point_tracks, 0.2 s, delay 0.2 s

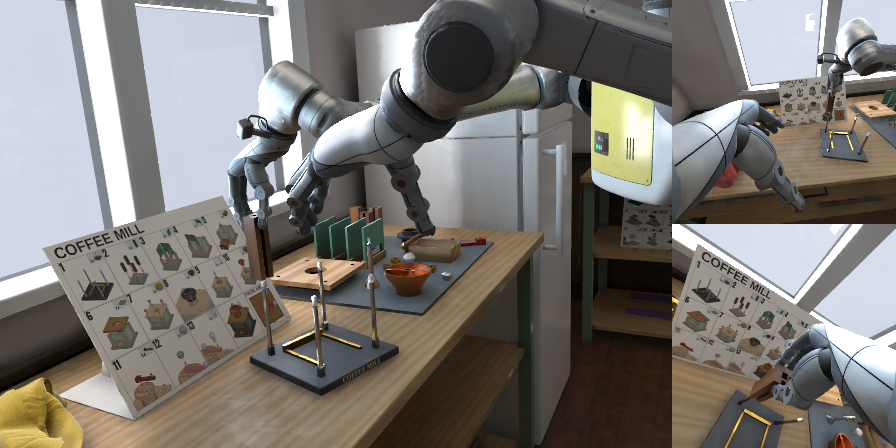R -137 -7 1006, 9 97 23, -69 -11 72, 21, tips 15 31 134, 26 67 135, 6 69 135, -11 46 60. L 33 -10 616, 15 71 69, 95 9 -31, 104, tips 9 10 133, 25 -112 135, 6 -113 135, -11 -113 131. Base. Camera 473, -8 -97 -23
0: (244.9, 148.0, 0.978)
1: (261.1, 220.2, 0.992)
2: (246.6, 217.7, 1.021)
3: (0.015, 0.031, 0.134)
4: (0.026, 0.067, 0.135)
5: (0.006, 0.069, 0.135)
6: (-0.011, 0.046, 0.060)
10: (351.4, 116.4, 0.534)
11: (426.4, 218.6, 0.597)
12: (311.1, 207.9, 0.635)
13: (0.009, 0.010, 0.133)
14: (0.025, -0.112, 0.135)
15: (0.006, -0.113, 0.135)
16: (-0.011, -0.113, 0.131)
base: (0.000, 0.000, 0.000)

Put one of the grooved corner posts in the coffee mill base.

0: (247.2, 150.0, 0.986)
1: (259.1, 221.6, 1.002)
2: (250.7, 219.8, 1.022)
3: (0.015, 0.057, 0.124)
4: (0.023, 0.054, 0.131)
5: (0.006, 0.056, 0.130)
6: (-0.011, 0.046, 0.061)
